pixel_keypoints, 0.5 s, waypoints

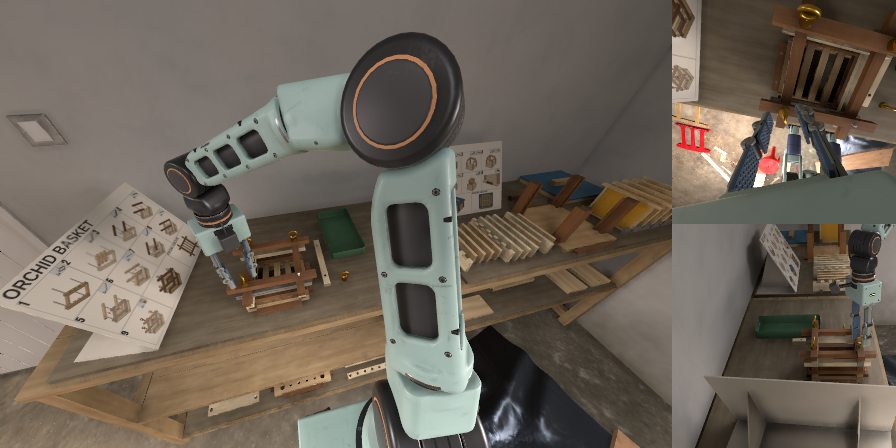R -239 127 562, 0 77 64, 75 -42 51, 42. Base. Camera 630, 0 -77 -64

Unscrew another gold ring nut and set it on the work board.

R390523501391574530418575471 B500500500
